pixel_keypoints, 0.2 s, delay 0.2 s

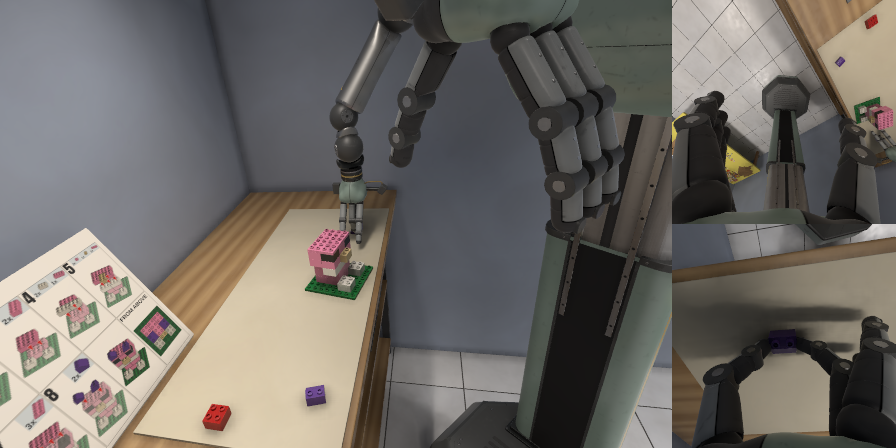R 62 2 1112, 12 87 47, -25 49 -84, 27, tips 0 -24 145, 23 89 140, 0 20 146, -23 90 139. L 102 -42 275, 12 88 46, -60 -31 73, 126, tips 0 76 145, 23 -74 147, 0 -74 147, -23 -74 147. Base. Camera 555, -11 -88 -46

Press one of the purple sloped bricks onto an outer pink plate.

R515430486519485481518492492t500510497i500495503m500486495r500493504 L651131499566388500748450500 B500500500
